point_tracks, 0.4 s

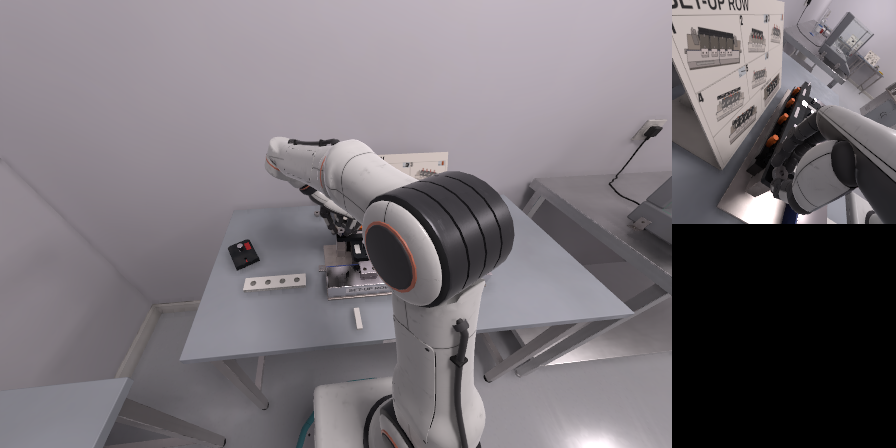R 14 15 734, 0 73 68, 99 -7 8, 15, tips 19 48 176, 34 83 177, 8 86 177, -14 60 80, -31 59 73. Base. Head -6 42. Camera 1457, 0 -74 -67
0: (340.2, 197.0, 0.653)
1: (334.1, 228.0, 0.733)
2: (345.0, 227.2, 0.736)
3: (0.019, 0.048, 0.176)
4: (0.034, 0.083, 0.177)
5: (0.008, 0.086, 0.177)
6: (-0.014, 0.060, 0.080)
7: (-0.031, 0.059, 0.073)
base: (0.000, 0.000, 0.000)
head: (-0.104, 0.733)

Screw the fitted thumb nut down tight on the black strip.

0: (340.8, 197.0, 0.652)
1: (337.1, 227.6, 0.734)
2: (343.5, 228.0, 0.733)
3: (0.025, 0.077, 0.166)
4: (0.031, 0.071, 0.173)
5: (0.008, 0.073, 0.171)
6: (-0.014, 0.060, 0.079)
7: (-0.030, 0.059, 0.073)
